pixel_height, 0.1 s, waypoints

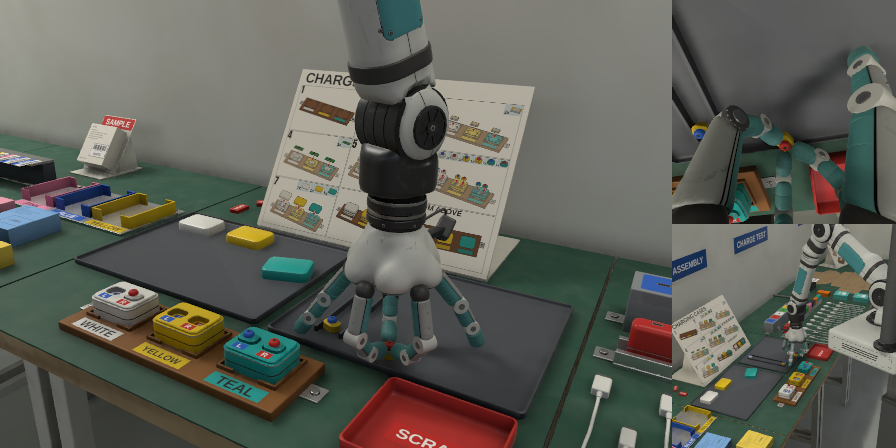R 63 350 551, 0 100 0, -10 0 -99, 16, tips 0 -16 133, 98 -32 140, 10 13 133, -10 13 133, -100 -33 140. Base. Camera 370, 1 35 94, 100 -2 0

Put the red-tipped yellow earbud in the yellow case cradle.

R383336035500500500485t500505497i495502503m497496497r503497497l501500501 B500500500
